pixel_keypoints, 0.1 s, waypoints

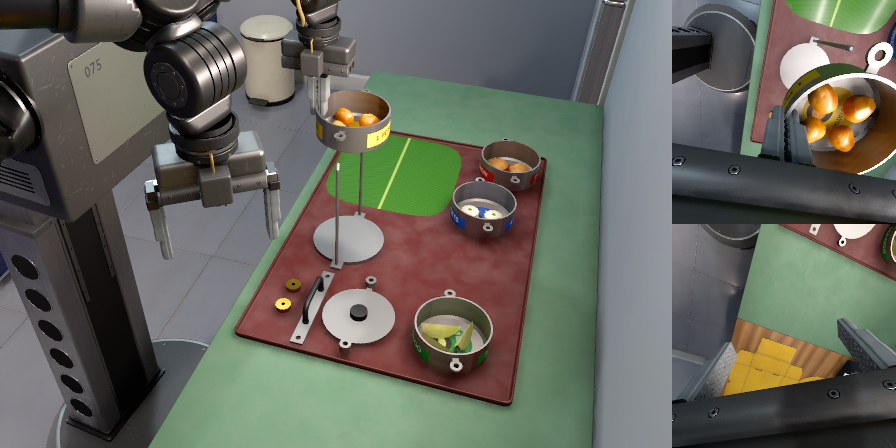R -133 14 767, 0 77 64, 96 -18 22, 110. L -28 -197 1128, -1 77 64, 96 20 -22, 3. Base. Camera 867, 1 -77 -64

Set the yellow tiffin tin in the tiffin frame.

R372387500 L481247517486345517477343516 B500500501
